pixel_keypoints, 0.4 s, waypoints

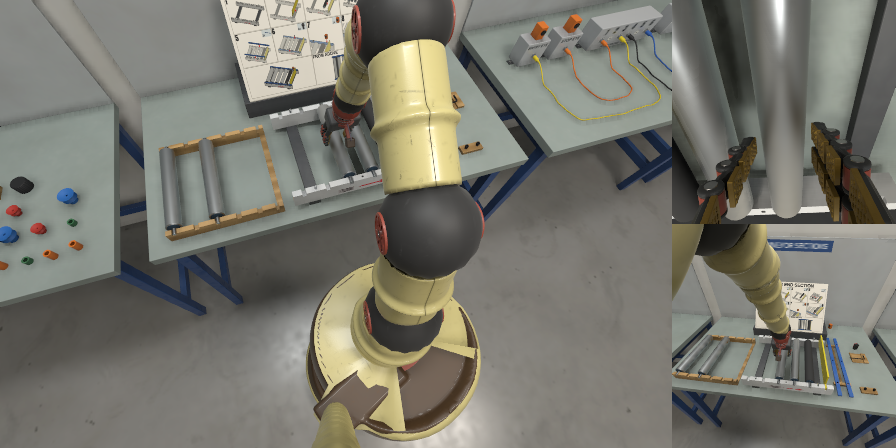R -1 -289 1033, -13 6 99, -95 27 -14, 56. Base. Camera 902, 0 -44 -90

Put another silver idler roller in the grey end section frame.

R488337456495356460475363462
